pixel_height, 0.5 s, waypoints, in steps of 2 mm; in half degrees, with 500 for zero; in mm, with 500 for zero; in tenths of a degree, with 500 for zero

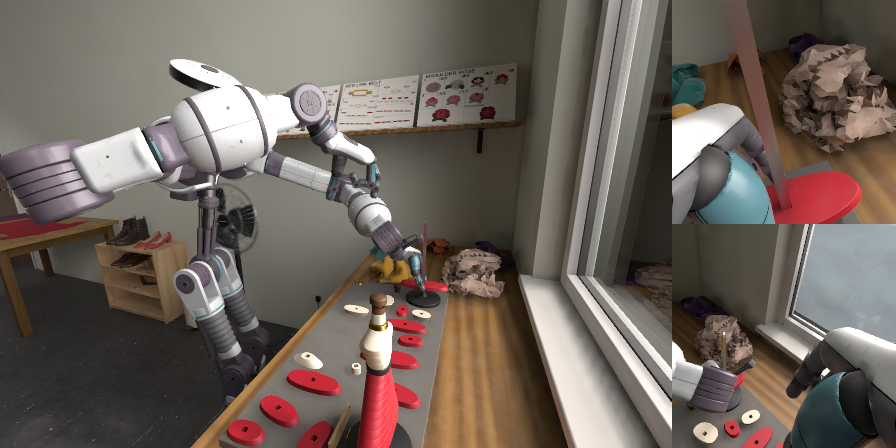R 41 119 792, -3 94 34, 100 1 5, 64, tips 22 -2 155, 22 111 154, 9 55 93. L 294 489 1028, 36 92 -14, -37 0 -93, 34, tips 22 -21 153, 22 -96 154, 9 -55 79. Base. Camera 1378, -1 25 97, 100 4 0

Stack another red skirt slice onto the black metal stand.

R315216606501540500484t500513498i500493500m500500500 L414266468500500500509t500507500i500495500m500502510 B500500500
